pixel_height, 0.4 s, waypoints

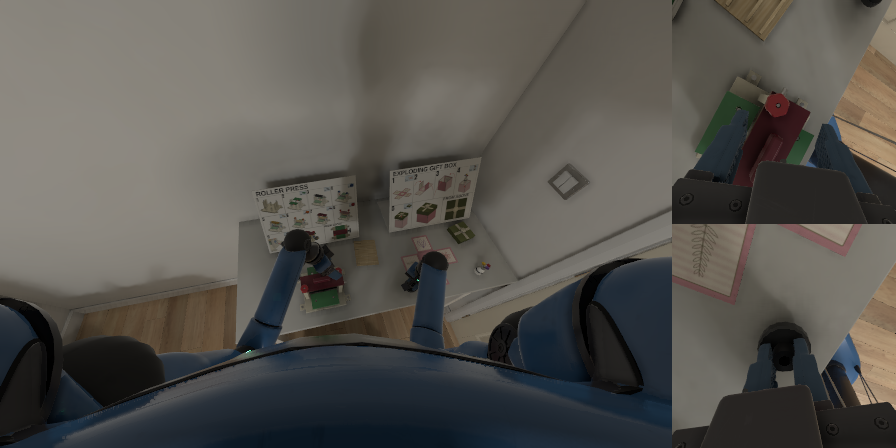R 307 892 273, -3 100 0, 70 2 -72, 20. L -14 759 291, 42 91 2, 49 -21 -85, 68. Base. Camera 941, 0 85 53, 100 0 0

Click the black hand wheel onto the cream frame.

R391279095504469534480 L329267188456419481500 B500500500
